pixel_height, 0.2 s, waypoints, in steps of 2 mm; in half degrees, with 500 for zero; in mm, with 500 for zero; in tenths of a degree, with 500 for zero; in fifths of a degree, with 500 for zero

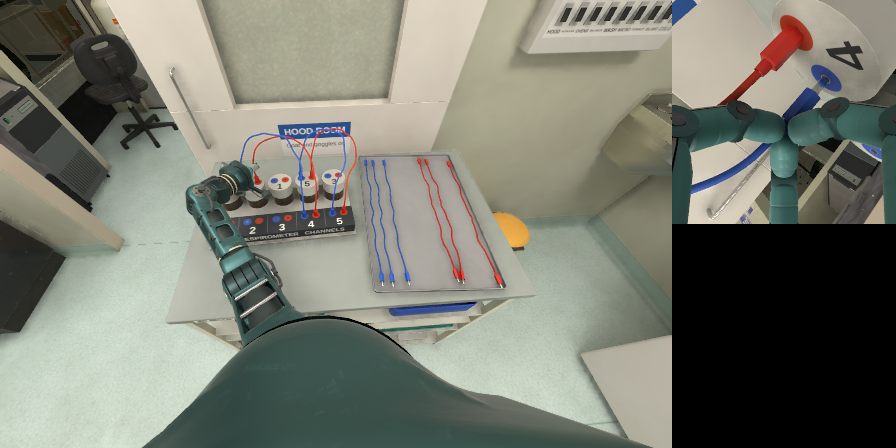R -305 569 612, -18 57 80, -87 30 -40, 4, tips 0 -9 138, 11 6 134, -9 5 138. Base. Head -8 54. Camera 1570, 0 81 58, 100 0 0

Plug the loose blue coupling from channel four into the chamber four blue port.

R243173498500500500496t500507495i500500500m509495494 B500500500
